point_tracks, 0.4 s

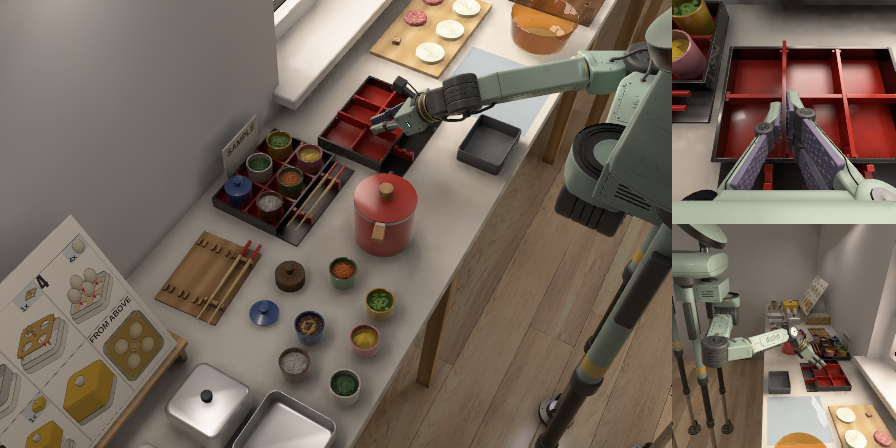R 96 -213 1681, -61 16 78, 51 -68 53, 4. Base. Camera 1247, 1 -61 -79
0: (416.7, 111.0, 1.588)
1: (376.1, 129.1, 1.675)
2: (381.4, 122.3, 1.688)
base: (0.000, 0.000, 0.000)

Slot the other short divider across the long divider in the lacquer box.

0: (416.2, 114.9, 1.597)
1: (376.3, 132.1, 1.685)
2: (380.6, 126.5, 1.696)
